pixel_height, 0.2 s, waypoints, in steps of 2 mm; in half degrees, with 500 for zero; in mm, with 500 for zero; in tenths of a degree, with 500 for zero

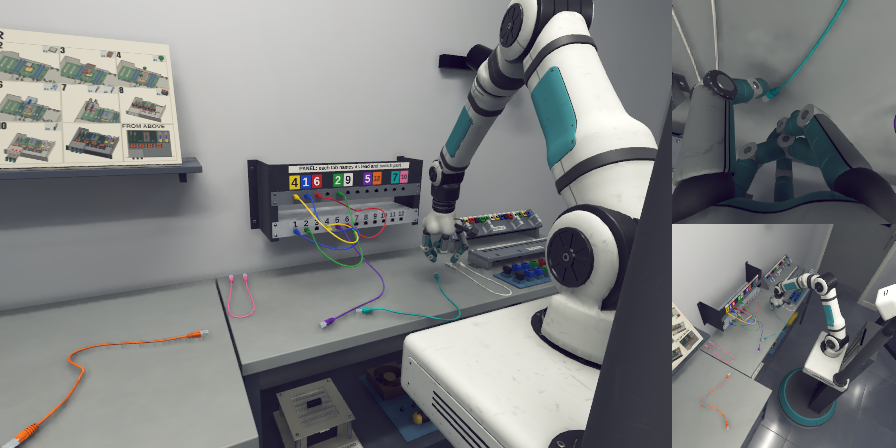R 302 359 946, 7 98 19, -94 0 34, 32, tips 0 -40 147, -14 4 115, 9 13 147, -10 13 146, 20 7 90. Base. Camera 1308, 0 27 96, 100 -2 0

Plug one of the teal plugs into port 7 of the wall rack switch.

R435255482499471498489t500505496i596469527m499499482r501498483l407469554 B500500500
